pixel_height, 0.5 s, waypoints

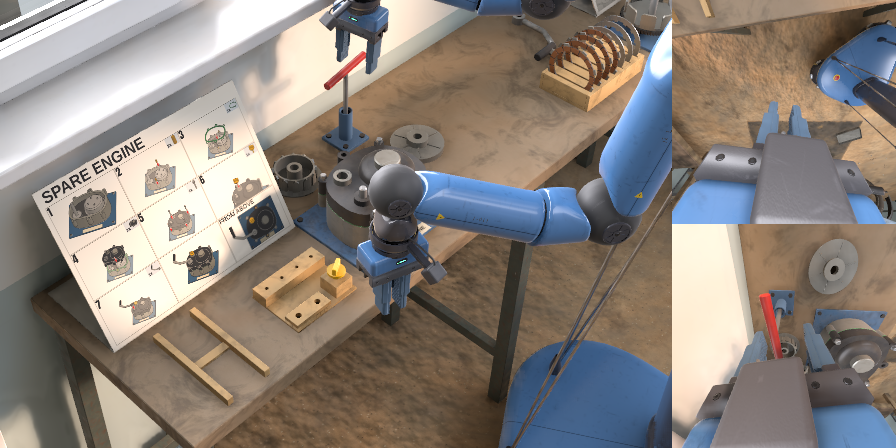R 37 1201 1694, -5 100 4, 84 6 -53, 54. L 80 1215 1089, 0 100 0, 88 0 47, 19. Base. Camera 1402, 0 70 72, 100 0 0

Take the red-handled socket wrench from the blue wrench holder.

R351059201500504501500 L390299187 B500500500
